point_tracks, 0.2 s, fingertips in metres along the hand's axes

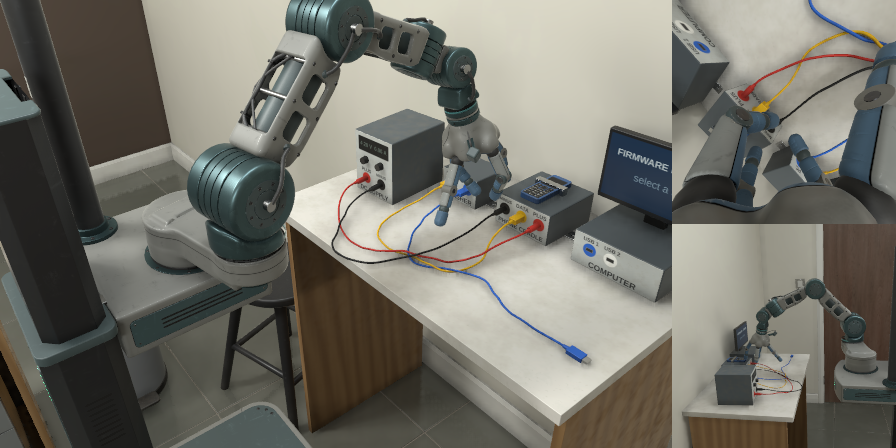R 288 -66 1194, 35 79 51, -61 -21 76, 25, tips 0 -22 158, 127 0 135, 0 22 158, -62 0 166. Base. Camera 701, -5 -85 -53
0: (468.3, 135.8, 1.133)
1: (492.9, 190.9, 1.177)
2: (474.3, 186.9, 1.212)
3 thumb: (0.000, -0.022, 0.158)
4 index: (0.127, 0.000, 0.135)
5 middle: (0.000, 0.022, 0.158)
6 ring: (-0.062, 0.000, 0.166)
base: (0.000, 0.000, 0.000)

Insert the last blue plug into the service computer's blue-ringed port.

6 ring: (-0.045, 0.000, 0.165)
